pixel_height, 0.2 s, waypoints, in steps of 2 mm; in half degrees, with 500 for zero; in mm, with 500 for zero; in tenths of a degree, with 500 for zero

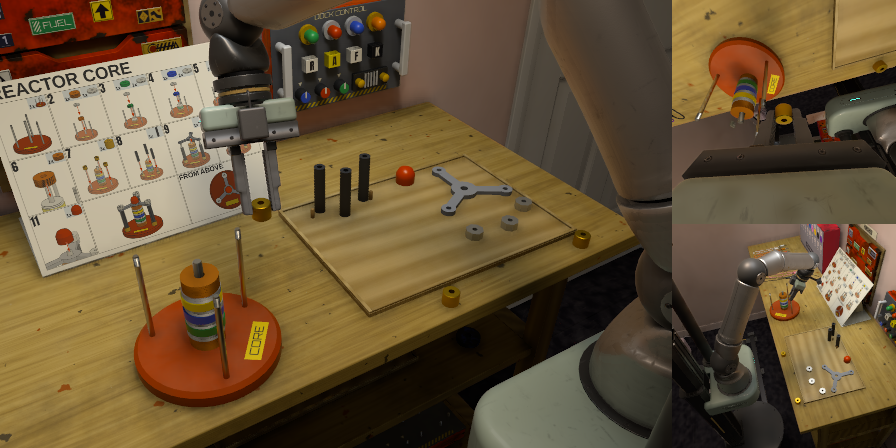R -89 440 664, 14 88 -45, 96 0 29, 23. Base. Camera 1479, 1 58 82, 100 -1 0

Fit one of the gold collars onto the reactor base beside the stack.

R234211517500500501489 B500499500
